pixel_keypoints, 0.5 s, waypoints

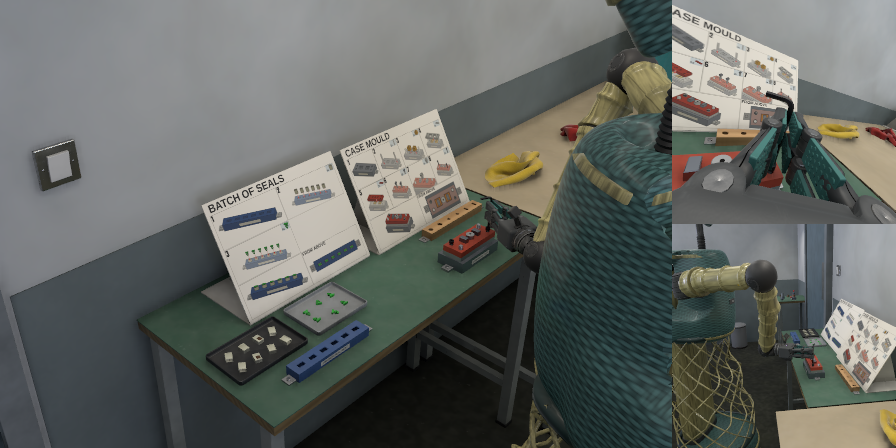R 416 -33 1910, -33 -47 82, 94 -17 28, 7. Base. Camera 1058, 0 -86 -50

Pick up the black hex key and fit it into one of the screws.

R678515501651482502657481501 B500500500
